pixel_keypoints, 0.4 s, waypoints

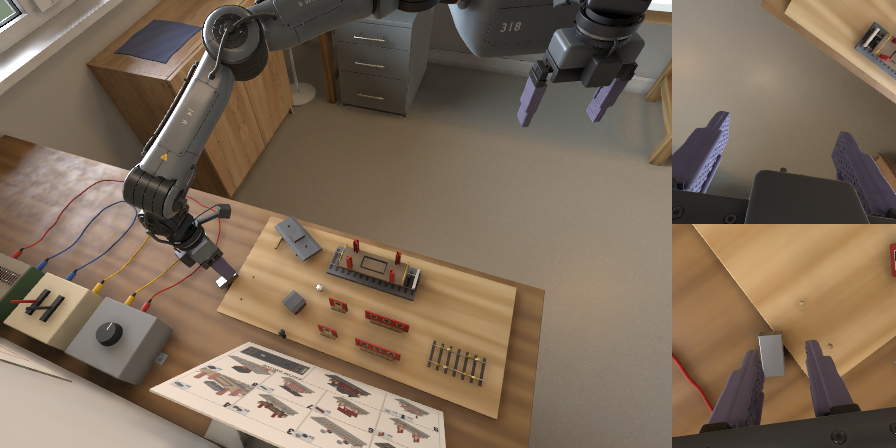R -258 100 859, 31 58 76, 66 44 -61, 38. L 342 -170 572, 9 55 83, -100 5 7, 94. Base. Camera 1611, -9 -55 -83

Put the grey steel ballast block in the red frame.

R353528525379560522388581520 L760220500 B500500500
